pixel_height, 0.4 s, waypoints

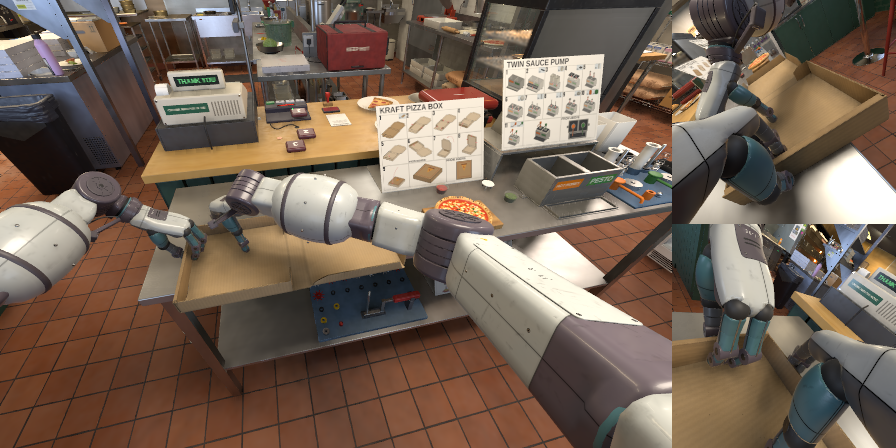R -315 585 600, -8 99 7, -72 -11 69, 119, tips 21 -14 150, 30 120 156, 6 131 155. L -415 588 519, 7 100 2, -97 7 -23, 4, tips 23 -49 151, 30 -73 153, 7 -74 153. Base. Head -11 42. Camera 611, 0 67 74, 100 0 0

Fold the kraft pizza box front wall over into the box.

R232236014503500502485t502505501i500495502m500500500 L187251031502500492496t502473488i499515494m500506497 B500500500
